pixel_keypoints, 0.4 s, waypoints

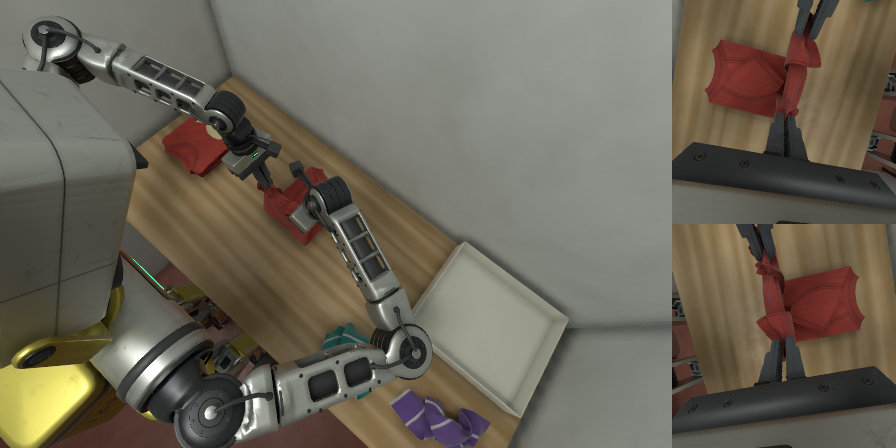R -79 -25 736, -34 11 93, 64 -70 31, 7. L -174 -105 756, 19 53 83, -63 71 -31, 3. Base. Camera 1653, 8 -34 -94

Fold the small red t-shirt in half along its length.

R488462532470482526479467529 L419378530436433528440426525
